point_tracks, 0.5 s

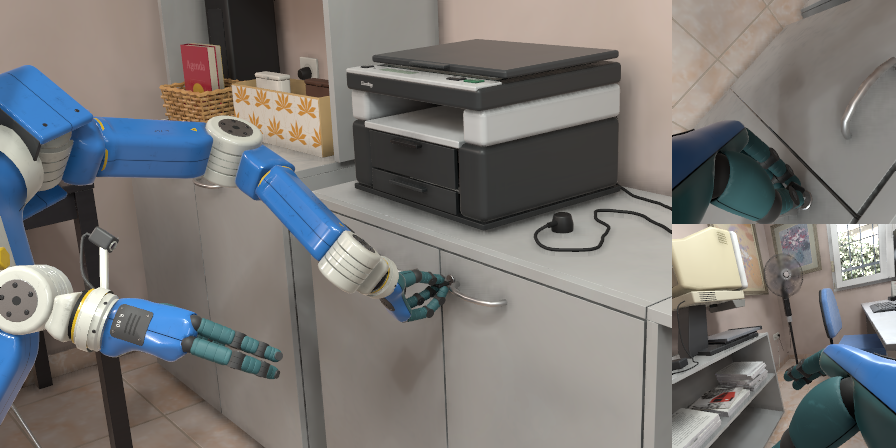R -100 134 975, 77 36 54, 57 2 -82, 96, tips 15 -12 123, 21 106 124, 4 106 125. L 167 100 1534, 82 -22 52, 4 -90 -44, 0, tips 17 -40 124, 21 -55 126, 4 -53 124. Base. Camera 1225, -7 -95 -30
0: (139.1, 316.2, 0.910)
1: (214.3, 343.9, 1.023)
2: (268.0, 358.7, 0.927)
3: (0.015, -0.012, 0.123)
4: (0.021, 0.106, 0.124)
5: (0.004, 0.106, 0.125)
10: (378.2, 303.5, 1.471)
11: (436.9, 278.6, 1.529)
12: (435.8, 289.1, 1.538)
13: (0.017, -0.040, 0.124)
14: (0.021, -0.055, 0.126)
15: (0.004, -0.053, 0.124)
base: (0.000, 0.000, 0.000)

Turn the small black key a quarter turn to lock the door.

0: (139.2, 316.4, 0.910)
1: (214.4, 344.0, 1.023)
2: (268.1, 358.9, 0.927)
10: (373.5, 305.3, 1.468)
11: (433.1, 275.4, 1.522)
12: (431.2, 295.3, 1.539)
13: (0.016, -0.028, 0.125)
14: (0.021, -0.068, 0.126)
15: (0.004, -0.065, 0.124)
